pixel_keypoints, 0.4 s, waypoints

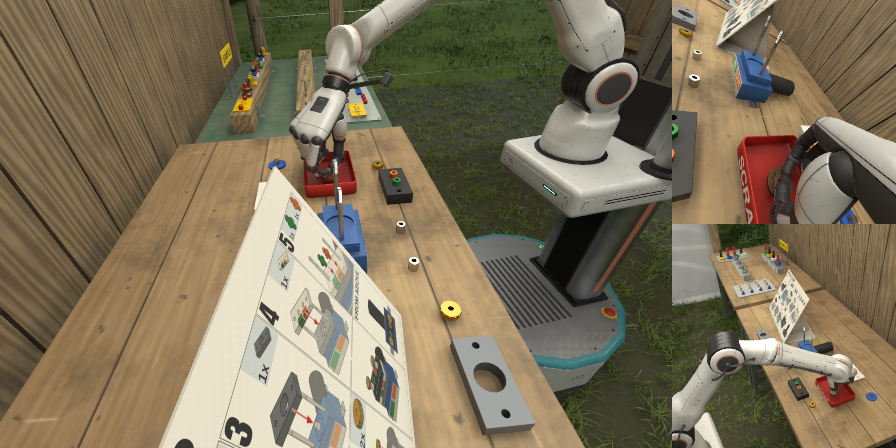R -20 -122 829, 7 78 62, -62 52 -59, 1, tips 24 50 154, 26 81 156, 9 63 89, -15 61 79, -31 59 72. Camera 439, -6 -78 -63

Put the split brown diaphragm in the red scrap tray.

R488360507493427504489430509t500504499i500495498m500500500r500500500l501499501
